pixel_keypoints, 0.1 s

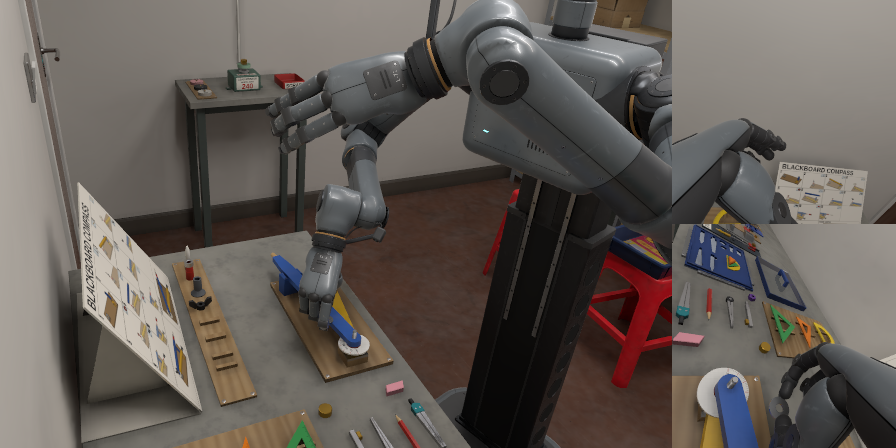R -24 184 1111, -7 86 50, -28 46 -84, 7, tips 17 29 108, 25 61 109, 6 44 65, -13 42 58. L -19 -138 714, -45 21 87, 83 -25 50, 96, tips 17 13 122, 29 -106 124, 6 -107 125, -18 -107 121. Camera 791, 6 -87 -49

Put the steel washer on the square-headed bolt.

R513571487509644486507654491t501503499i500497499m500500500r500500500 L533266500
